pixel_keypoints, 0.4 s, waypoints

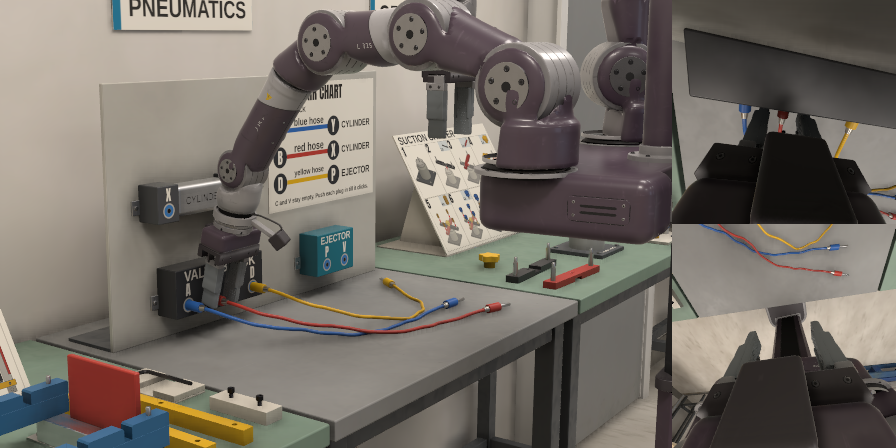R 180 -150 1600, 0 98 18, 57 -15 81, 73. L -190 118 1679, -19 92 33, 60 -16 79, 39. Base. Camera 488, 0 -98 -18

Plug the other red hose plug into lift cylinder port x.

R625281536613394552639389522 L401500495401595494378605496 B500500500
